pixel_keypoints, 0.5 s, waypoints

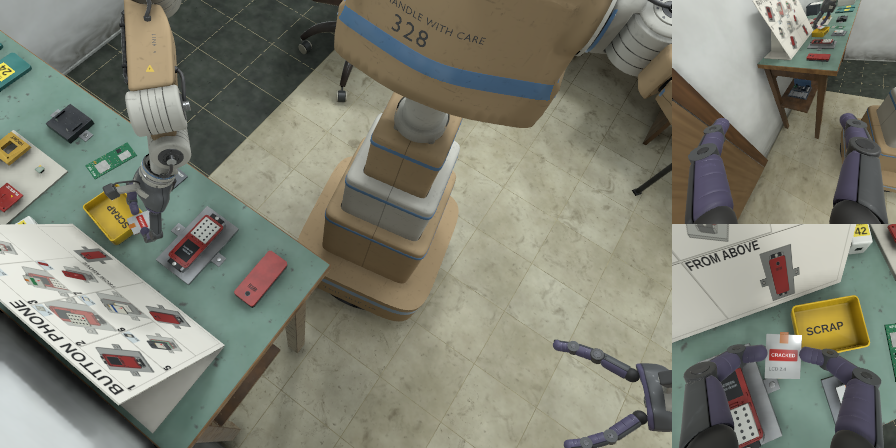R -391 -1 940, -49 57 66, -51 -80 31, 33, tips 0 -26 130, 0 24 131. L 353 257 721, -92 10 39, 14 -83 54, 126, tips 0 75 146, 0 -74 147. Base. Camera 951, 7 -41 -91

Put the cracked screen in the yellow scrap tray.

R288428508270485512271459510t500507497i500490496 L822756500724681500736828500 B500500500
